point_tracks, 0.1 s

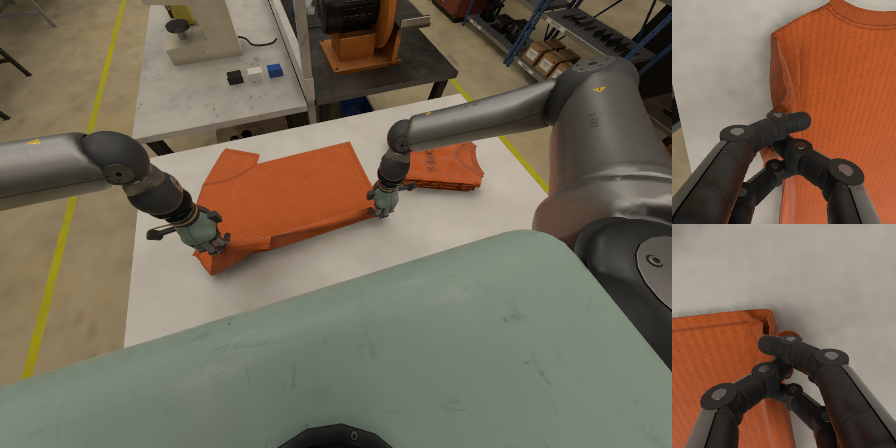R 149 -48 781, 0 43 90, 29 86 -42, 0, tips 0 -2 142, 23 -12 140, 0 13 149, -23 -13 140. L -314 47 600, 0 44 90, -29 -86 42, 0, tips 0 -2 140, 23 12 139, 0 -15 149, -23 13 140. Base. Camera 739, 0 -44 -90
0: (384.5, 189.8, 0.673)
1: (376.6, 207.0, 0.785)
2: (378.7, 211.8, 0.777)
3: (0.000, -0.002, 0.142)
4: (0.023, -0.012, 0.140)
5: (0.000, 0.013, 0.149)
6: (-0.023, -0.013, 0.140)
10: (192.4, 220.6, 0.492)
11: (217.7, 237.3, 0.604)
12: (218.2, 243.9, 0.596)
13: (0.000, -0.002, 0.140)
14: (0.023, 0.012, 0.139)
15: (0.000, -0.015, 0.149)
16: (-0.023, 0.013, 0.140)
base: (0.000, 0.000, 0.000)

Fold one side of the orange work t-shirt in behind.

0: (384.3, 188.9, 0.675)
1: (376.4, 206.2, 0.788)
2: (378.5, 210.9, 0.779)
3: (0.000, 0.016, 0.130)
5: (0.000, -0.013, 0.138)
10: (194.0, 213.9, 0.506)
11: (218.4, 231.5, 0.618)
12: (219.0, 237.9, 0.610)
13: (0.000, -0.018, 0.129)
15: (0.000, 0.008, 0.139)
16: (-0.023, 0.012, 0.140)
